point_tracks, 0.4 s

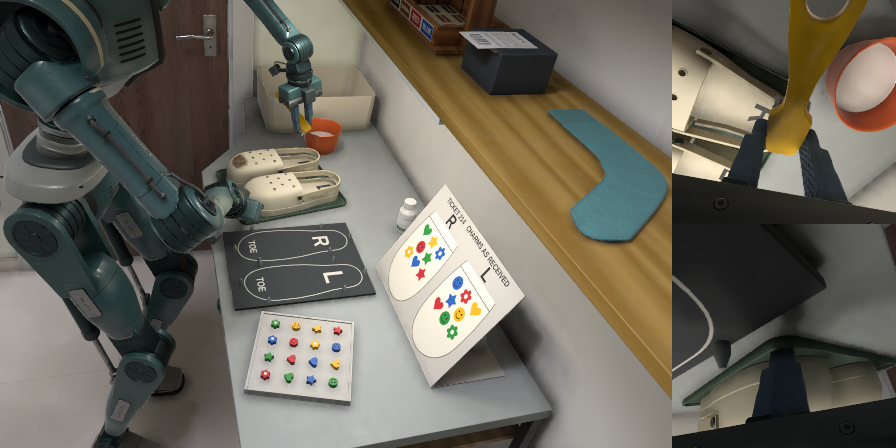R -216 -21 1384, 11 18 98, -96 -24 15, 0. L -91 -275 1544, 2 76 64, 76 -43 49, 29. Base. Camera 868, 10 -79 -61
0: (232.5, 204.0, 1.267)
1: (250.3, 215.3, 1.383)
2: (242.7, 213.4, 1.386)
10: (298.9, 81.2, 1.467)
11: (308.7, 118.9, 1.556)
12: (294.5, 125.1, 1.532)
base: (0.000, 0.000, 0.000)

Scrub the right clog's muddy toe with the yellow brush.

0: (232.6, 206.5, 1.270)
1: (250.1, 218.4, 1.386)
2: (242.5, 216.4, 1.389)
10: (330.2, 70.4, 1.536)
11: (323.9, 107.5, 1.621)
12: (320.8, 110.2, 1.606)
